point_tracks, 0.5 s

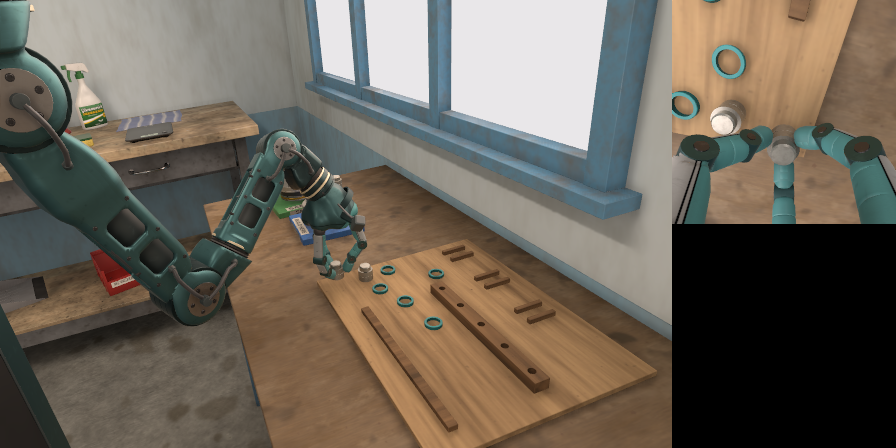R -1 79 881, 10 90 43, -99 11 0, 22, tips 0 -20 152, 16 9 152, -17 10 152. Base. Camera 498, -10 -90 -43
0: (327.6, 206.4, 0.829)
1: (345.8, 263.8, 0.881)
2: (323.3, 266.4, 0.881)
3: (0.000, -0.020, 0.152)
4: (0.016, 0.009, 0.152)
5: (-0.017, 0.010, 0.152)
base: (0.000, 0.000, 0.000)

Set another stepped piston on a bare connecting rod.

0: (320.8, 164.2, 0.882)
1: (334.3, 220.5, 0.936)
2: (321.0, 223.5, 0.930)
3: (0.000, -0.008, 0.147)
4: (0.002, 0.001, 0.144)
5: (-0.002, 0.001, 0.144)
